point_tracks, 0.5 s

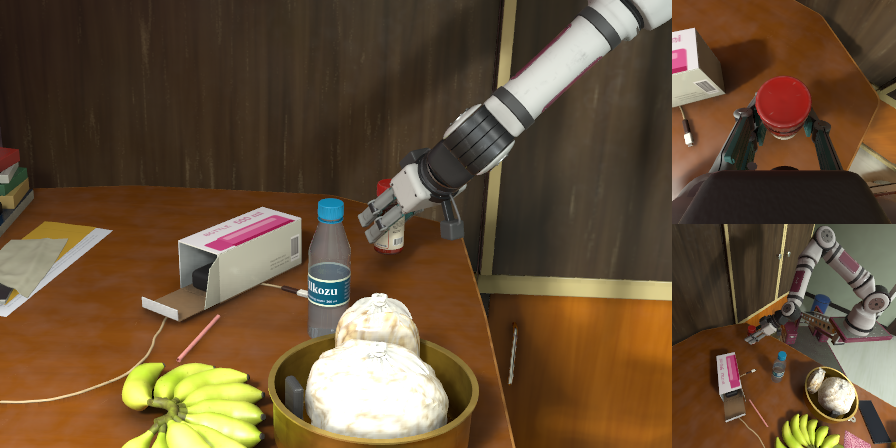R 73 -5 1469, -42 41 81, 82 -20 53, 41. Camera 632, 2 -92 -39
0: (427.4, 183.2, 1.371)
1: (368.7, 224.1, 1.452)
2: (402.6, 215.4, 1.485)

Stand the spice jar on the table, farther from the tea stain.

0: (397.1, 148.2, 1.465)
1: (342.9, 189.3, 1.543)
2: (369.6, 182.0, 1.575)
